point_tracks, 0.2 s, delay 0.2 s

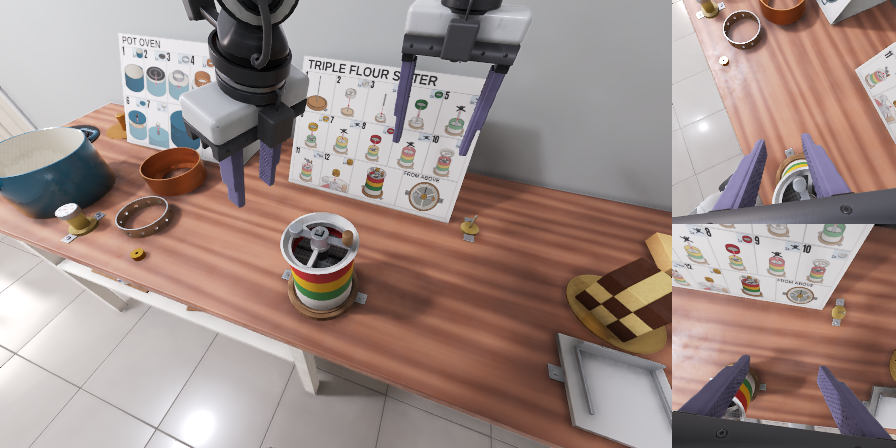R 150 -135 425, 0 67 74, 93 27 -24, 93. L -125 -57 400, -26 48 84, 59 -61 53, 48. Base. Camera 1288, 0 -67 -74
0: (455.0, 51.3, 0.336)
1: (394.7, 131.4, 0.438)
2: (466.9, 145.0, 0.411)
10: (251.1, 120.5, 0.299)
11: (268.0, 173.4, 0.418)
12: (233.3, 197.7, 0.381)
base: (0.000, 0.000, 0.000)

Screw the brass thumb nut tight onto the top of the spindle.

0: (454.7, 51.4, 0.336)
1: (394.5, 131.5, 0.438)
2: (466.8, 145.0, 0.411)
10: (206.3, 128.7, 0.347)
11: (227.7, 178.4, 0.462)
12: (202.4, 204.7, 0.419)
